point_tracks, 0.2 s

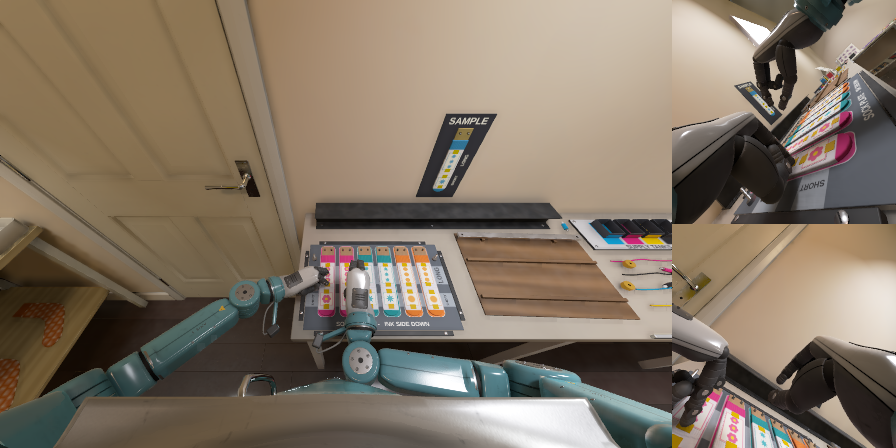R 44 121 586, 0 -18 98, 12 -98 -18, 4, tips 15 33 125, 16 61 126, 7 43 74. L -32 171 652, 51 29 81, -70 69 19, 0, tips 21 -44 80, 17 -48 125, 6 -43 75. Base. Head 0 50. Camera 628, 0 -64 -77
0: (355.8, 291.2, 0.468)
1: (351.0, 273.7, 0.588)
2: (352.3, 265.0, 0.584)
3: (0.015, 0.033, 0.125)
4: (0.016, 0.061, 0.126)
5: (0.007, 0.043, 0.074)
10: (297.1, 278.0, 0.555)
11: (321.5, 284.0, 0.654)
12: (326.2, 279.7, 0.650)
13: (0.021, -0.044, 0.080)
14: (0.017, -0.048, 0.125)
15: (0.006, -0.043, 0.075)
base: (0.000, 0.000, 0.000)
head: (0.001, 0.872)

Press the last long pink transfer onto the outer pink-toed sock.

0: (355.7, 291.3, 0.468)
1: (351.0, 273.7, 0.588)
2: (352.3, 264.9, 0.584)
3: (0.015, 0.032, 0.125)
4: (0.016, 0.060, 0.126)
10: (297.2, 277.9, 0.555)
11: (321.5, 284.1, 0.654)
12: (326.2, 279.7, 0.650)
13: (0.021, -0.045, 0.080)
15: (0.006, -0.044, 0.075)
head: (0.000, 0.871)
